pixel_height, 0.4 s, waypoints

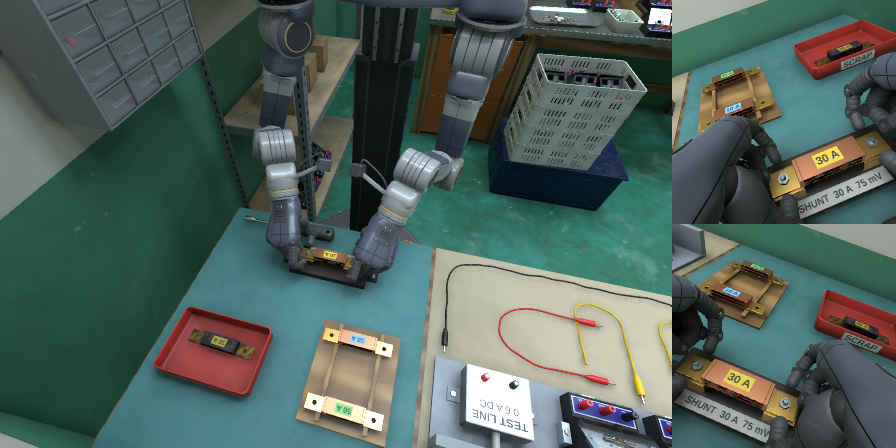R -62 600 416, 36 93 -10, -26 0 -97, 19, tips 17 24 106, 17 71 107, 7 43 71, -10 40 62, -21 39 57. L 31 600 391, -36 93 10, 26 0 97, 20, tips 17 -22 106, 17 -71 107, 7 -44 70, -10 -40 62, -21 -39 55. Base. Camera 633, 0 77 64, 100 0 0

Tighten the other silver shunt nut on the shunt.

R308254033500500500499t499500501i500499501m499500503r500500504l500500503 L351263034500500500497t500499500i500502500m500500503r500500503l500500503 B500500500
